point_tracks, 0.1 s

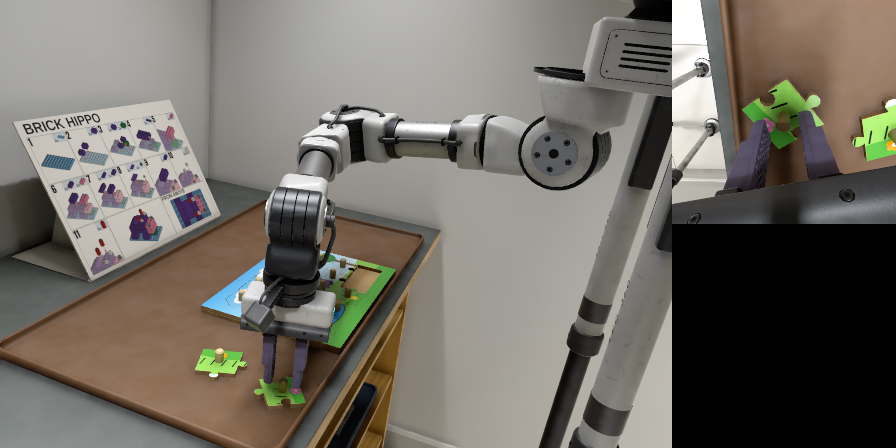R -70 198 715, -10 93 36, -99 -14 7, 27. Base. Camera 482, 10 -93 -35
0: (289.1, 293.3, 0.672)
1: (299.8, 376.0, 0.714)
2: (265.1, 370.3, 0.717)
base: (0.000, 0.000, 0.000)

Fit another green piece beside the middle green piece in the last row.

0: (288.6, 300.4, 0.675)
1: (299.2, 382.2, 0.717)
2: (264.7, 376.6, 0.720)
